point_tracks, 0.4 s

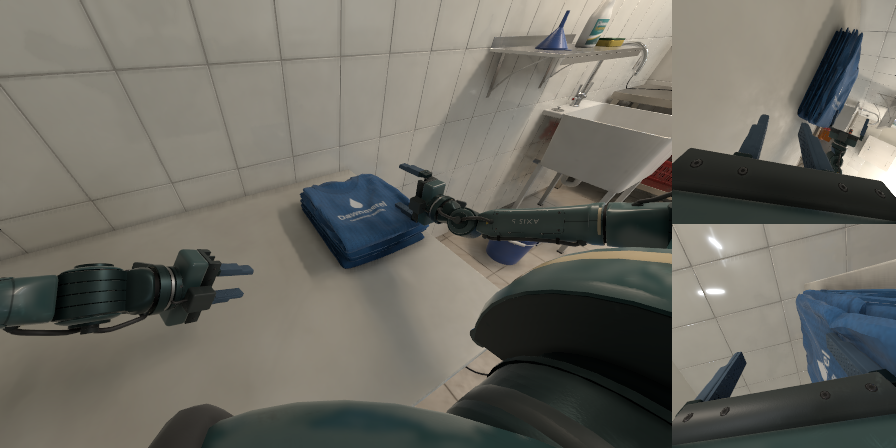R 187 -104 677, -47 -49 73, 4 82 57, 110. L -185 112 464, 52 13 85, 43 -89 -13, 41. Base. Head -28 40. Camera 1298, 0 -77 -64
0: (434.2, 204.7, 0.589)
1: (404.0, 164.2, 0.640)
2: (398.8, 205.9, 0.714)
10: (171.7, 286.7, 0.363)
11: (245.6, 267.0, 0.460)
12: (233.5, 294.3, 0.468)
base: (0.000, 0.000, 0.000)
head: (-0.489, 0.698)

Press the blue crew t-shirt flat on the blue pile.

0: (433.7, 206.2, 0.592)
1: (403.7, 165.8, 0.643)
2: (398.5, 207.3, 0.717)
10: (171.8, 286.7, 0.363)
11: (245.6, 267.0, 0.461)
12: (233.6, 294.3, 0.469)
